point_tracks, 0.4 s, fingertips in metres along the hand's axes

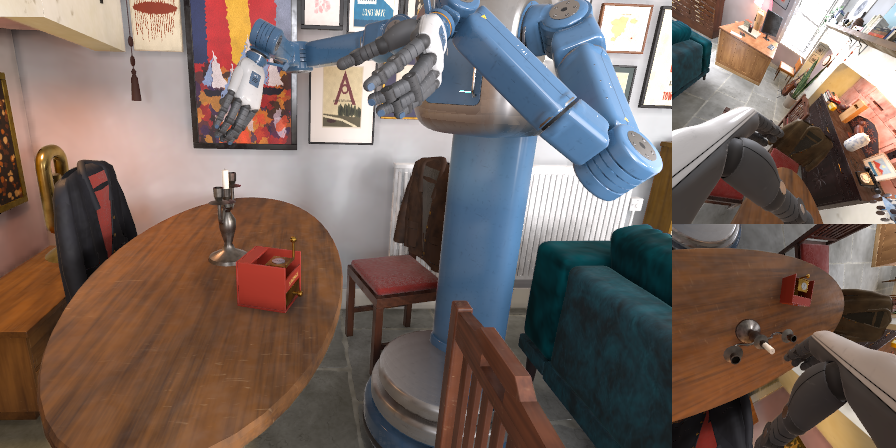R -343 -328 1417, -73 49 49, 22 83 -51, 136, tips 21 -16 175, 30 148 177, 6 149 178, -18 150 173, -40 147 146. L 41 -260 786, -89 46 0, -28 -53 80, 136, tips 21 15 175, 30 -148 177, 6 -149 178, -18 -150 173, -40 -147 146. Camera 583, 3 -95 -31
0: (249.8, 94.3, 1.359)
1: (223.1, 100.9, 1.456)
2: (228.0, 136.7, 1.377)
3 thumb: (0.021, -0.016, 0.175)
4 index: (0.030, 0.148, 0.177)
5 middle: (0.006, 0.149, 0.178)
6 ring: (-0.018, 0.150, 0.173)
7 little: (-0.040, 0.147, 0.146)
10: (419.8, 41.1, 0.786)
11: (345.3, 62.1, 0.849)
12: (373.9, 86.2, 0.724)
13 thumb: (0.021, 0.015, 0.175)
14 index: (0.030, -0.148, 0.177)
15 middle: (0.006, -0.149, 0.178)
16 ring: (-0.018, -0.150, 0.173)
17 little: (-0.040, -0.147, 0.146)

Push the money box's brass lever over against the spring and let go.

0: (246.8, 96.0, 1.285)
1: (230.3, 118.2, 1.402)
2: (225.8, 141.7, 1.279)
3 thumb: (0.021, -0.015, 0.175)
10: (420.0, 41.8, 0.787)
11: (345.5, 62.6, 0.850)
12: (374.1, 87.0, 0.724)
